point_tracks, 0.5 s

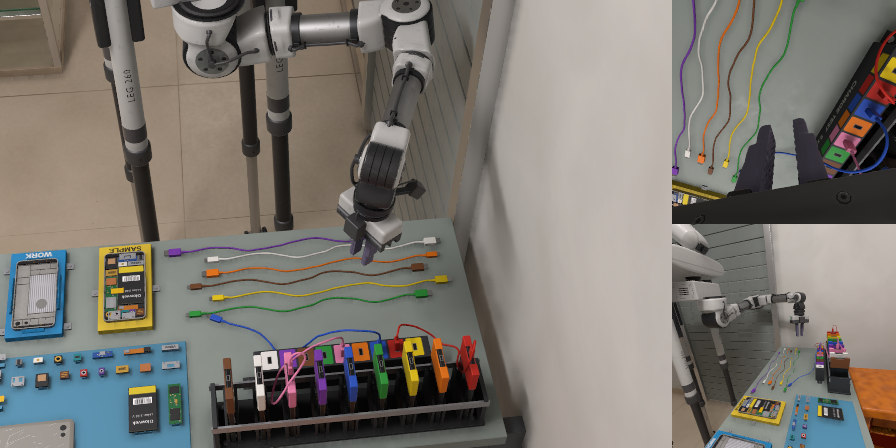R 45 50 1828, -12 63 76, 66 63 -41, 19. Base. Camera 1624, 3 -64 -77
0: (371.0, 207.1, 1.737)
1: (353.4, 244.6, 1.836)
2: (368.3, 258.7, 1.820)
base: (0.000, 0.000, 0.000)

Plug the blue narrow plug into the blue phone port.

0: (322.3, 202.0, 1.783)
1: (292.5, 237.8, 1.872)
2: (313.2, 243.2, 1.879)
